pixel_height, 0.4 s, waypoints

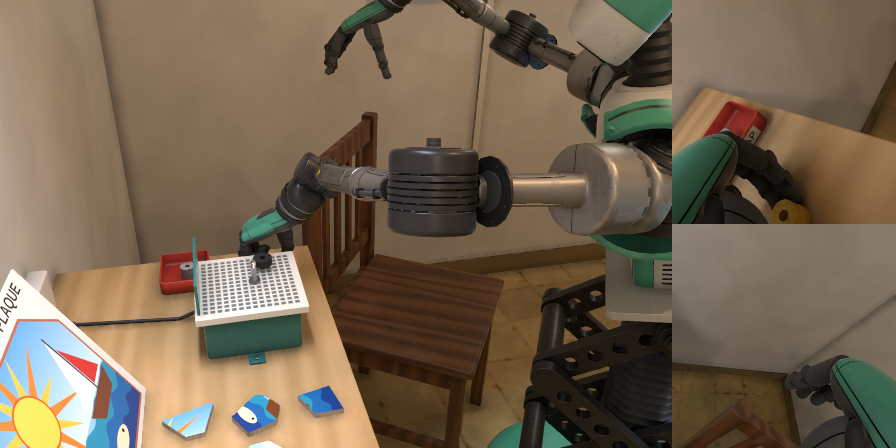R 40 296 1204, 0 100 0, -93 0 36, 96, tips 15 -12 123, 21 106 124, 4 106 125, -13 107 122, -28 104 102. L -122 575 926, 0 100 -1, 95 0 -32, 19, tips 15 -28 124, 23 -62 124, 6 -62 125, -10 -40 65, -21 -39 59. Camera 593, 0 47 88, 100 1 0

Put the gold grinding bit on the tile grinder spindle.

L268266020500500500483t500488498i500505499m499506498r500500496l501500497
